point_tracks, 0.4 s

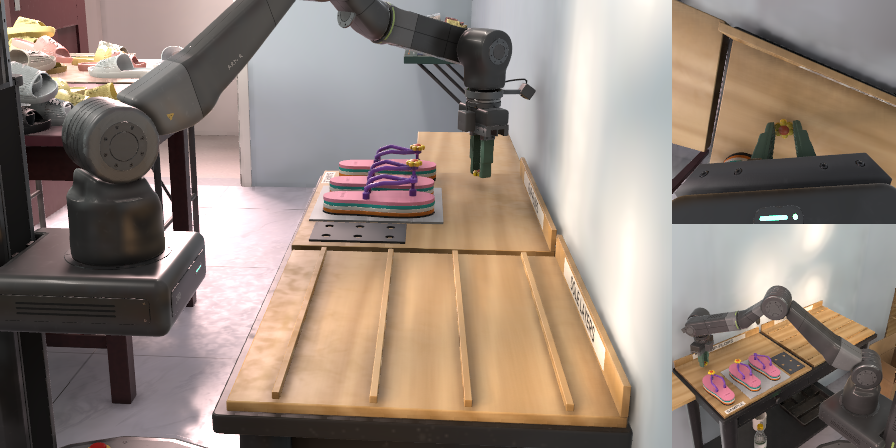R 274 -104 1728, 0 96 29, 35 27 -90, 25. Base. Camera 459, -1 -96 -30
0: (482.4, 105.2, 1.693)
1: (474.0, 165.7, 1.749)
2: (485.6, 170.9, 1.708)
base: (0.000, 0.000, 0.000)

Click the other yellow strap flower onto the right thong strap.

0: (459.9, 94.0, 1.622)
1: (455.9, 158.7, 1.667)
2: (459.4, 161.1, 1.648)
